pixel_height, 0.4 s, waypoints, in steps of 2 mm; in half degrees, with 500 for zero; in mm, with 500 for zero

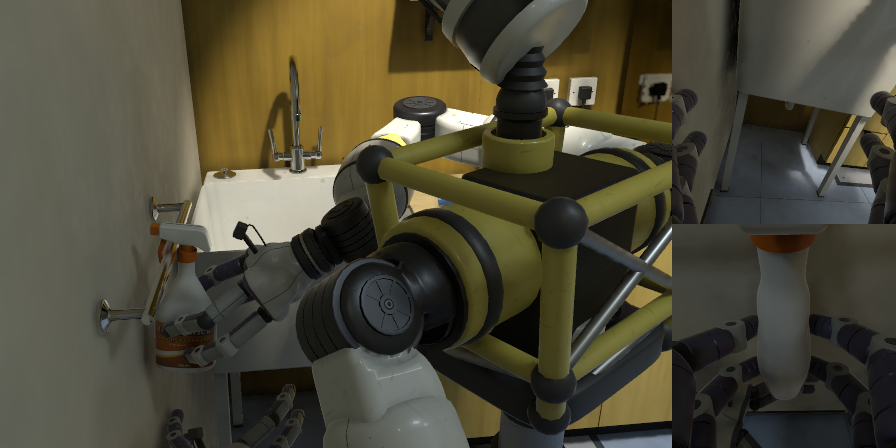R -275 599 968, -87 49 -8, -9 0 100, 47, tips 29 -36 234, 29 36 234, -29 37 234, -29 -38 234. L -221 848 1030, 4 7 100, 97 -25 -3, 202, tips 29 117 235, 29 -117 234, -29 -117 234, -29 117 234. Camera 1474, -1 39 92, 100 3 0

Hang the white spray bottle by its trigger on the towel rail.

R187327438500500500512t500492500i500508501m500508500r500492500 L235417313
